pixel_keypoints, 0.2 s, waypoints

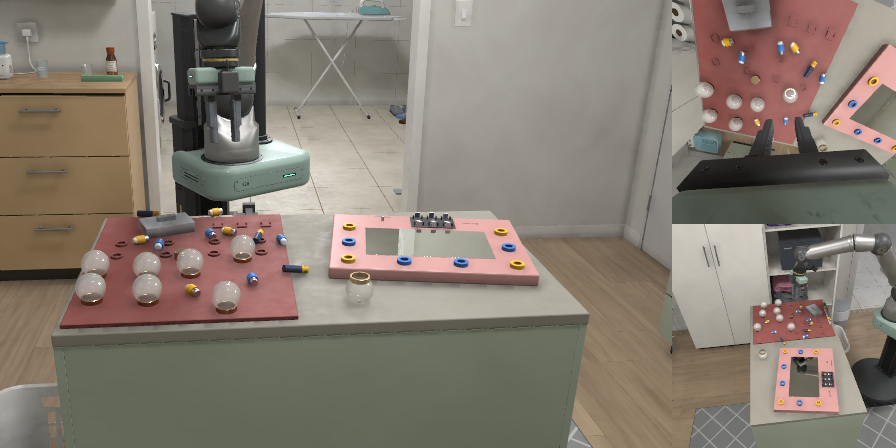R -201 -160 1324, 3 98 20, 88 -12 46, 30. Base. Camera 563, 3 -94 -35

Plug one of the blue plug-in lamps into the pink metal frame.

R391280487383384484409381483 B500500500
